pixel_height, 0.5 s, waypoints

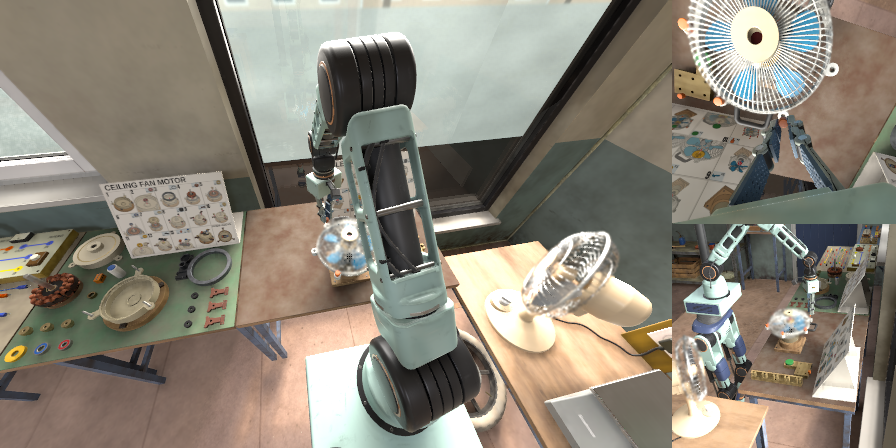R -36 586 551, 0 100 0, -76 0 -65, 14. Base. Camera 789, 0 75 66, 100 0 0

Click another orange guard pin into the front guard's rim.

R325216195500500500486 B501499500
